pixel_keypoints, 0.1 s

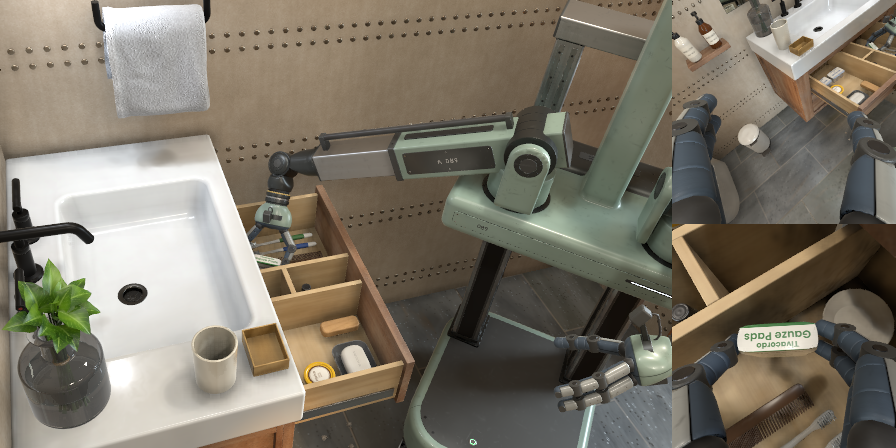R -176 95 1663, -20 98 4, -98 -20 8, 71, tips 0 -49 146, 12 38 147, -12 38 147. L 339 214 998, -91 21 36, 27 -36 89, 126, tips 0 75 145, 12 -74 147, -12 -74 147. Camera 1879, 10 -73 -67

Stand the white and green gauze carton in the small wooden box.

R438485500443561500414551500t500505500i500498500m500497500 L813697500
